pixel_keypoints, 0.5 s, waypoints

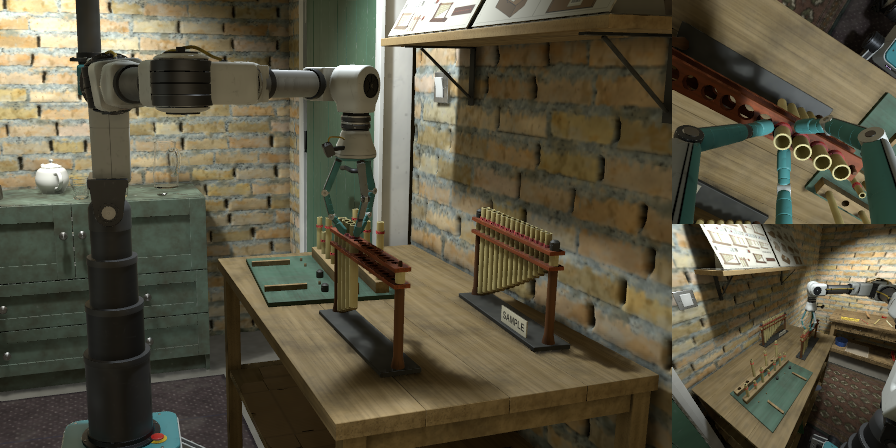R 36 11 1509, -2 98 21, -32 -21 92, 26, tips 0 -19 199, 17 10 199, -17 10 199. Base. Camera 1333, 1 -98 -20

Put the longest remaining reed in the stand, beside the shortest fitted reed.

R523381518525470516517463519t500499500i501500500m499501500 B500500500
